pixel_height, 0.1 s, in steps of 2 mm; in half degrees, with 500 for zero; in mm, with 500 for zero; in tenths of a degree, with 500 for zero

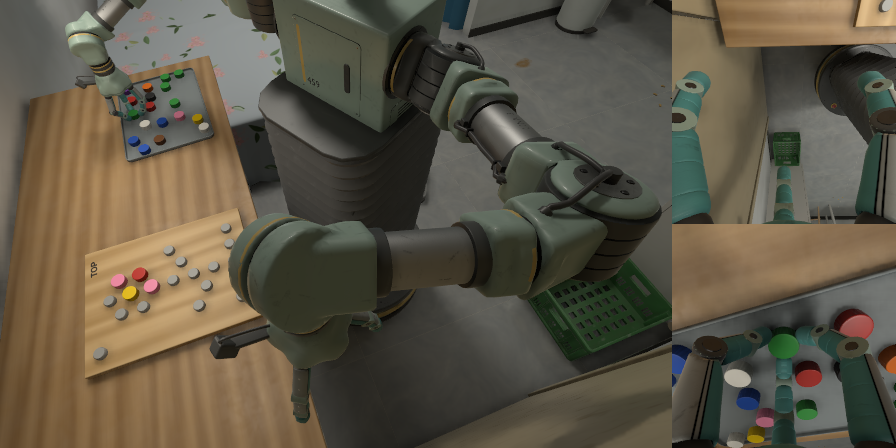R -669 772 907, 0 100 0, 41 0 91, 28, tips 0 -22 147, 19 11 147, -19 11 147. L -44 496 120, 0 100 0, -75 0 66, 142, tips 0 82 147, 71 -41 147, -71 -41 147. Base. Camera 1574, -3 85 53, 100 4 0

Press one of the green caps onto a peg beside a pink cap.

R131111402500500500483t500508496i488493493m513493493 L316344539500500500500 B500500500
